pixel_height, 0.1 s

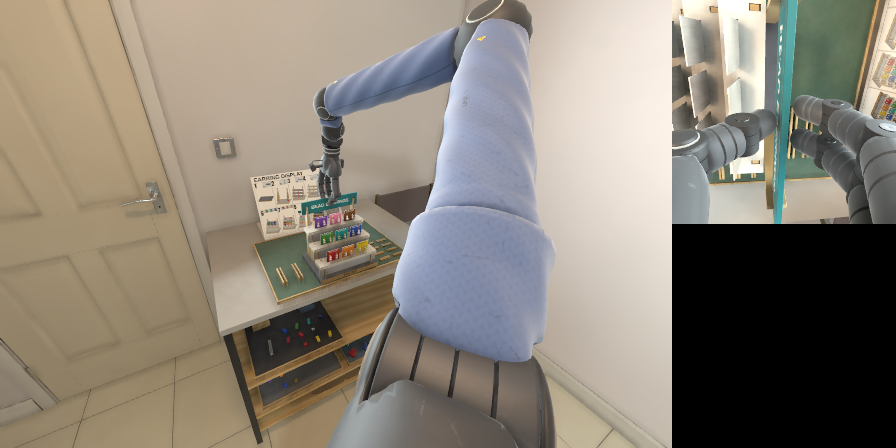R -27 393 921, -6 99 12, -45 -13 88, 12, tips 0 -18 176, 15 17 178, -15 17 177. Base. Head -62 28. Camera 653, 0 48 88, 100 0 0

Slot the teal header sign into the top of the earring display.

R328197261500500500502t500499501i500500500m500501501 B500500500 E500500
